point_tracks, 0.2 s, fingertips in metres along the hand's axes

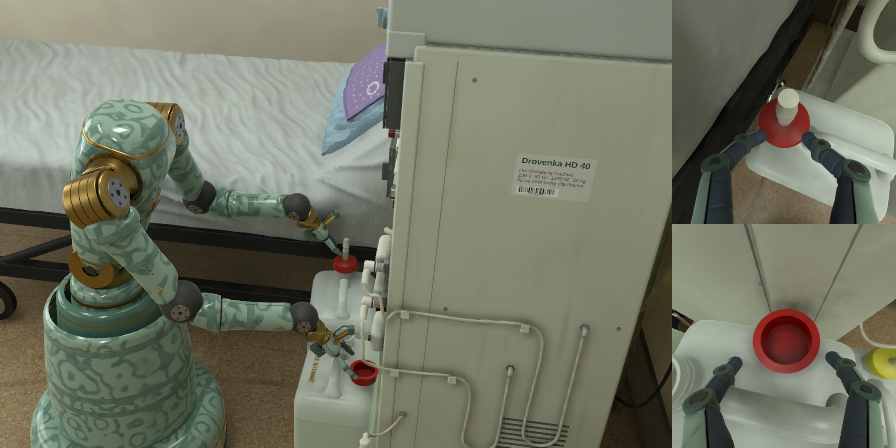R 37 306 1693, 62 64 46, 8 53 -84, 66, tips 0 -39 97, 0 38 98. L 2 62 1982, 56 60 57, 27 52 -81, 27, tips 0 19 96, 0 -18 96. Camera 1441, 3 -85 -53
0: (317.3, 331.4, 1.638)
1: (349.7, 349.7, 1.730)
2: (353.8, 376.6, 1.657)
3 thumb: (0.000, -0.039, 0.097)
4 index: (0.000, 0.038, 0.098)
10: (308.7, 218.9, 1.914)
11: (338.3, 252.2, 1.963)
12: (333.4, 242.3, 2.001)
13 thumb: (0.000, 0.019, 0.096)
14 index: (0.000, -0.018, 0.096)

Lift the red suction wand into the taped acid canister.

0: (324.4, 337.9, 1.648)
1: (356.2, 354.8, 1.742)
2: (360.9, 383.6, 1.664)
3 thumb: (0.000, -0.042, 0.096)
4 index: (0.000, 0.042, 0.097)
10: (313.9, 222.7, 1.924)
11: (343.5, 256.0, 1.973)
12: (338.2, 245.6, 2.013)
13 thumb: (0.000, 0.020, 0.096)
14 index: (0.000, -0.019, 0.096)
